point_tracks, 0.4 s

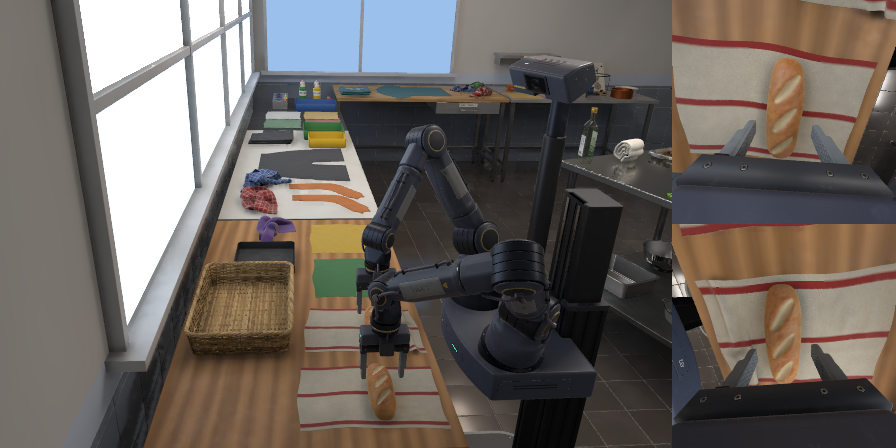R 110 241 1577, -2 92 39, -100 0 -3, 76. L 110 351 1316, -2 92 39, 100 -1 8, 79. Base. Camera 905, 2 -92 -39
0: (375.7, 270.2, 1.530)
1: (390.7, 307.6, 1.579)
2: (356.9, 307.6, 1.576)
10: (384.0, 328.3, 1.269)
11: (401.8, 370.3, 1.320)
12: (360.5, 371.7, 1.313)
base: (0.000, 0.000, 0.000)

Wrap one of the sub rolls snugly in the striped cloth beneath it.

0: (375.3, 279.1, 1.541)
1: (390.1, 316.2, 1.589)
2: (356.4, 316.0, 1.586)
10: (383.0, 338.0, 1.283)
11: (400.2, 379.3, 1.334)
12: (360.5, 380.4, 1.327)
